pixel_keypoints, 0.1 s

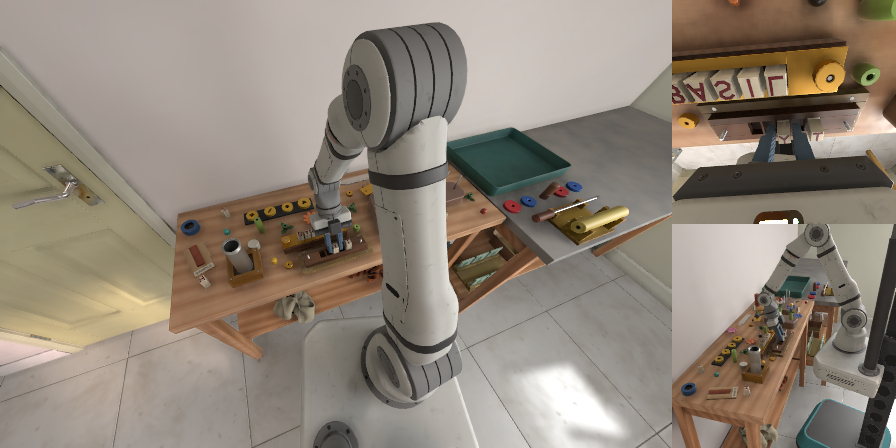R -3 70 712, 12 83 55, 94 -28 21, 23. Base. Camera 647, 0 -61 -79

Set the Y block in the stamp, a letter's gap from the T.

R493483500490536499505528501
